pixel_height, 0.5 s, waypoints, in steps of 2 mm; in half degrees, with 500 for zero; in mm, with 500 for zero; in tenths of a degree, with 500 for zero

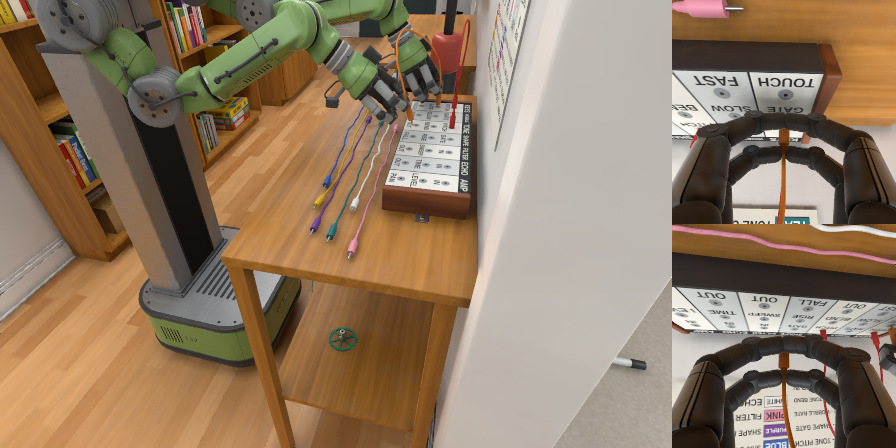R 122 308 755, 76 65 -8, 10 0 99, 0, tips 18 -5 131, 18 4 132, -18 8 130, -18 -9 131. L 228 352 952, 53 84 -15, 28 0 96, 0, tips 18 5 131, 18 -4 132, -18 -9 130, -18 9 130. Base. Camera 1183, -3 61 79, 100 4 0

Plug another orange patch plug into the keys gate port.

R402111437t500520483i500470472m500473478r500528477 L432103406501500500500t500481484i500530473m500527479r500473479 B500500500
